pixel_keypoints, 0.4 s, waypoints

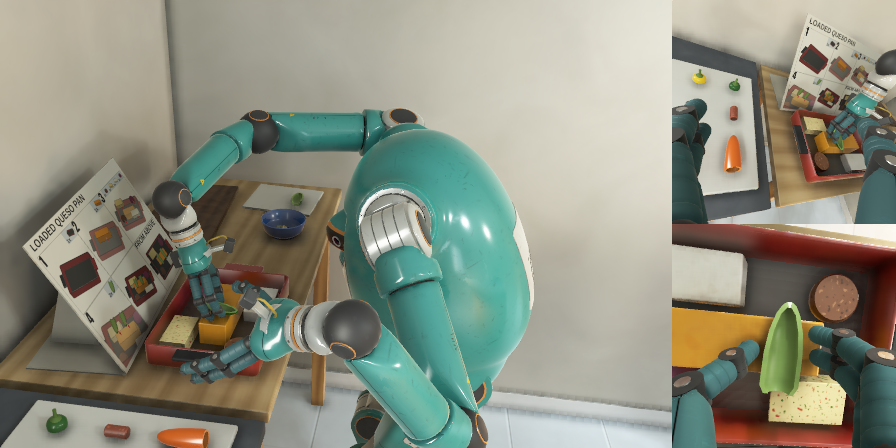R -238 161 1328, 29 88 37, 2 38 -93, 43, tips 0 -31 145, 12 29 146, -12 30 147. L -169 150 957, -81 9 58, 34 -74 58, 126, tips 0 75 145, 12 -74 147, -12 -74 147. Base. Camera 824, 3 -89 -45

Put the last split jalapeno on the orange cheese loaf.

R359530496383596498378621494t500499500i500501500m500501500 L446652499404594500361720500t500500500 B500500500
